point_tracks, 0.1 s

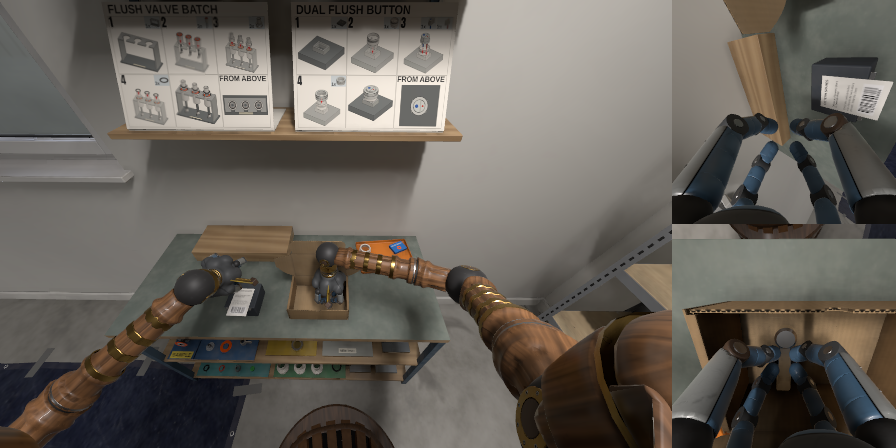R -26 305 947, 0 72 69, -70 -49 52, 21, tips 0 -20 177, 21 3 177, 3 21 177, -20 -3 177. L -381 167 806, -17 7 98, 58 81 5, 32, tips 0 26 179, 25 0 178, 0 -26 179, -26 0 179. Base. Camera 915, 0 -72 -69
0: (328.1, 279.7, 0.864)
1: (332.2, 298.5, 0.936)
2: (325.5, 292.0, 0.957)
3: (0.000, -0.020, 0.177)
4: (0.021, 0.003, 0.177)
5: (0.003, 0.021, 0.177)
6: (-0.020, -0.003, 0.177)
10: (217.8, 274.9, 0.688)
11: (233.5, 275.3, 0.807)
12: (224.9, 263.7, 0.805)
13: (0.000, 0.026, 0.179)
14: (0.025, 0.000, 0.178)
15: (0.000, -0.026, 0.179)
16: (-0.026, 0.000, 0.179)
base: (0.000, 0.000, 0.000)

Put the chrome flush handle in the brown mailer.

0: (328.2, 281.6, 0.872)
1: (331.0, 298.8, 0.949)
2: (326.8, 294.7, 0.962)
3: (0.002, -0.011, 0.173)
4: (0.007, -0.010, 0.169)
5: (-0.009, 0.008, 0.170)
6: (-0.008, 0.009, 0.170)
10: (217.9, 274.8, 0.688)
11: (233.6, 275.3, 0.807)
12: (224.9, 263.7, 0.805)
14: (0.026, 0.000, 0.179)
15: (0.000, -0.026, 0.178)
16: (-0.026, 0.000, 0.178)
